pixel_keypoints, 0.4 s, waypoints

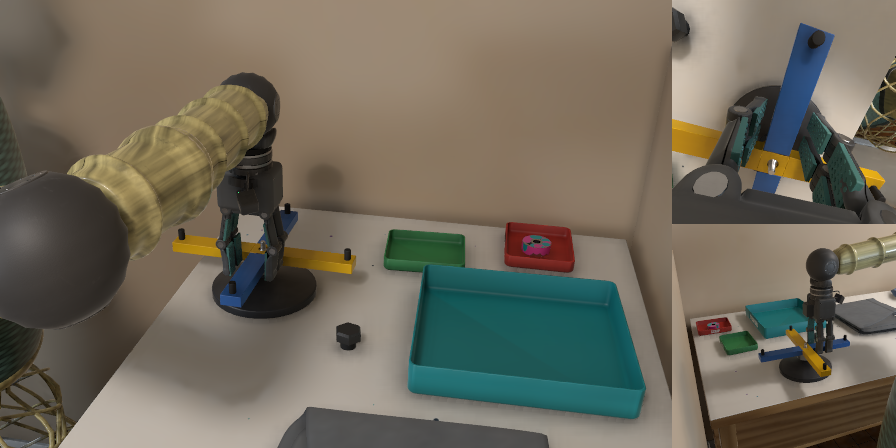R -120 52 1112, -1 90 45, -97 -11 20, 50. Base. Camera 614, 1 -90 -44

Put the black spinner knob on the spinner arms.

R414427495440545495394537495 B500500500
